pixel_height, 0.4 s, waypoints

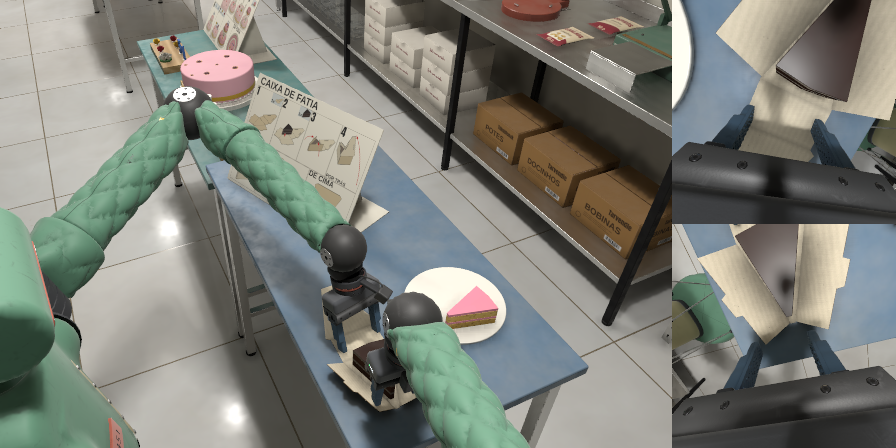R 99 885 592, -6 99 9, 93 2 36, 60. L 43 945 763, 15 97 -20, -81 0 -59, 76. Camera 960, 0 65 76, 100 0 0

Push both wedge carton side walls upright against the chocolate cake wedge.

R405405060529500509550 L358336012500500500501
